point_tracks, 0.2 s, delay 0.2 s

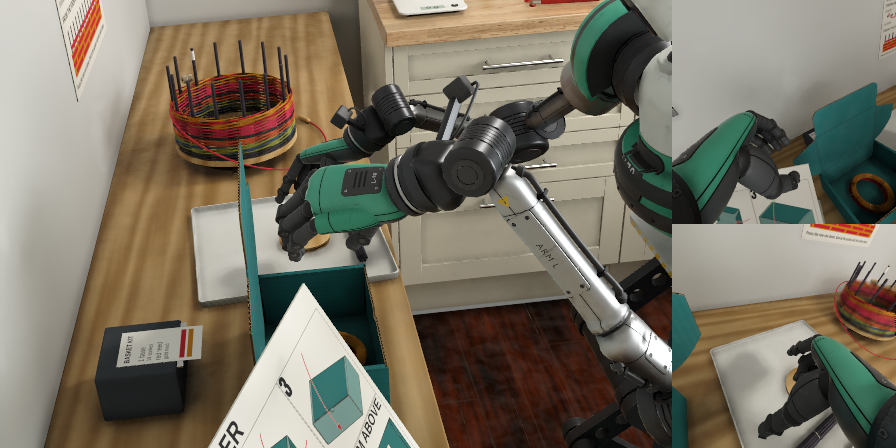R -49 -26 1520, -26 95 19, -75 -32 57, 72, tips 15 -12 123, 15 106 124, 7 44 74, -10 41 66, -22 39 60. L -8 11 983, -19 55 81, 97 24 6, 39, tips 15 -20 124, 21 -73 125, 4 -73 125, -12 -74 122, -27 -76 109. Base. Camera 856, -6 -86 -51
0: (323.9, 136.6, 1.497)
1: (326.0, 216.1, 1.493)
2: (284.6, 198.5, 1.546)
3: (0.015, -0.012, 0.123)
4: (0.015, 0.106, 0.124)
5: (0.007, 0.044, 0.074)
6: (-0.010, 0.041, 0.066)
7: (-0.022, 0.039, 0.060)
10: (350.3, 164.9, 0.885)
11: (354.5, 240.0, 0.984)
12: (300.8, 226.9, 0.981)
13: (0.015, -0.020, 0.124)
14: (0.021, -0.073, 0.125)
15: (0.004, -0.073, 0.125)
16: (-0.012, -0.074, 0.122)
17: (-0.027, -0.076, 0.109)
base: (0.000, 0.000, 0.000)

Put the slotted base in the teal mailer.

0: (333.2, 140.8, 1.601)
1: (330.7, 214.6, 1.586)
2: (293.3, 198.6, 1.643)
3: (0.015, -0.013, 0.123)
6: (-0.010, 0.040, 0.066)
7: (-0.021, 0.039, 0.060)
10: (350.3, 164.5, 0.885)
11: (354.5, 239.8, 0.984)
12: (300.7, 226.7, 0.981)
13: (0.015, -0.019, 0.124)
14: (0.021, -0.073, 0.126)
17: (-0.028, -0.076, 0.109)
